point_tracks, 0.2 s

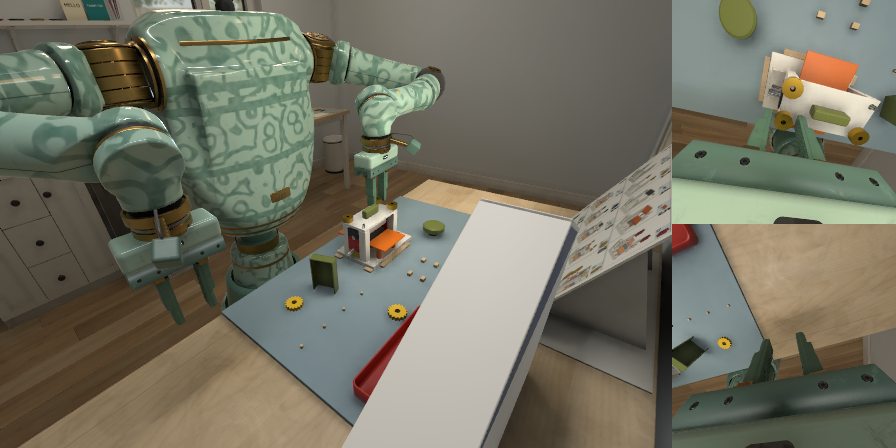R -192 109 429, 6 87 49, -73 38 -57, 34. L 100 -63 772, 8 87 49, -65 41 -63, 32. Base. Camera 450, -7 -87 -49
0: (163.5, 227.3, 0.370)
1: (211.6, 293.7, 0.444)
2: (172.5, 314.6, 0.414)
10: (375.3, 148.7, 0.713)
11: (369.7, 201.1, 0.756)
12: (382.0, 193.3, 0.789)
base: (0.000, 0.000, 0.000)

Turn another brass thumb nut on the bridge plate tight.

0: (163.4, 227.3, 0.370)
1: (211.6, 293.8, 0.444)
2: (172.5, 314.6, 0.413)
10: (375.3, 148.4, 0.713)
11: (373.4, 198.3, 0.766)
12: (378.2, 195.3, 0.779)
